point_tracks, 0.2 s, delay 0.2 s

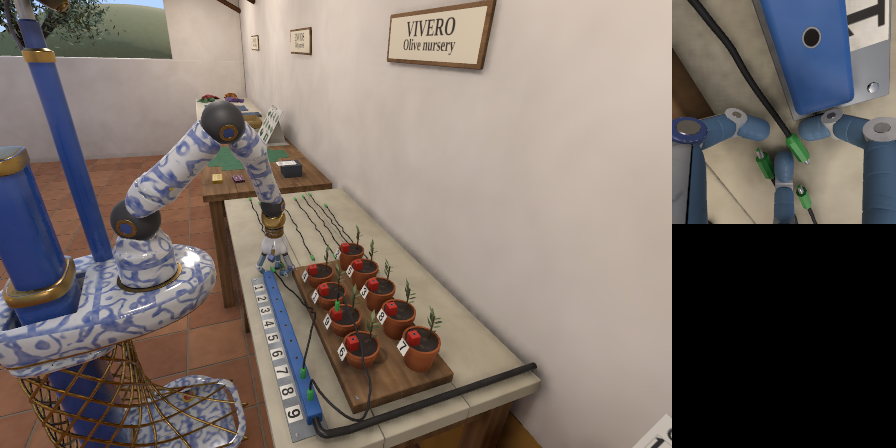R -201 167 1179, -3 90 44, -88 -23 41, 29, tips 0 -22 132, 19 11 131, -19 11 131. Base. Camera 680, 3 -89 -45
0: (274.0, 241.3, 1.125)
1: (281.6, 274.4, 1.169)
2: (269.8, 270.2, 1.189)
3: (0.000, -0.022, 0.132)
4: (0.019, 0.011, 0.131)
5: (-0.019, 0.011, 0.131)
base: (0.000, 0.000, 0.000)

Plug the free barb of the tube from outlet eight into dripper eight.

0: (274.2, 242.6, 1.127)
1: (280.6, 275.3, 1.172)
2: (270.8, 271.8, 1.189)
3: (0.000, -0.018, 0.133)
4: (0.015, 0.009, 0.132)
5: (-0.015, 0.009, 0.132)
